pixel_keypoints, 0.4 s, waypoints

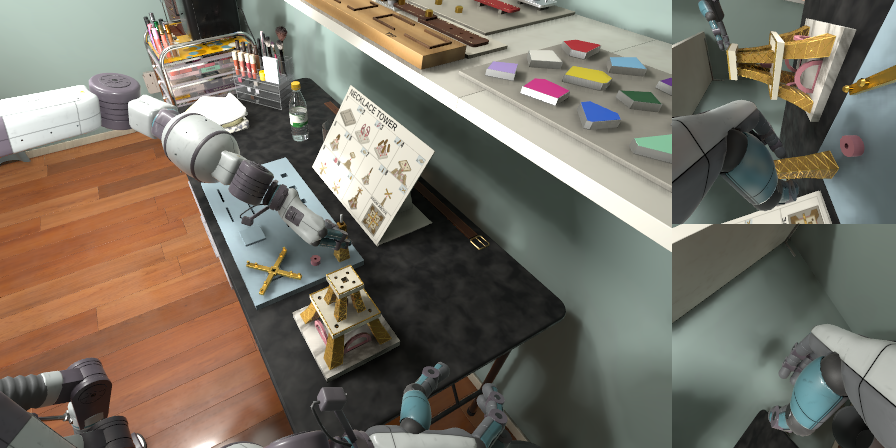R 176 225 545, 51 -35 78, 85 36 -39, 45, tips 21 26 153, 30 91 154, 6 91 154. L 9 28 987, 71 20 67, -50 -53 68, 22, tips 22 -28 153, 22 -87 155, 9 -54 93. Base. Camera 1540, -2 -72 -70

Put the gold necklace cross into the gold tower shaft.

R598845500605724498646758501t500500500i500500500m500500500 L466506508499514505506525510t500494500i500506500m500500498 B500500500
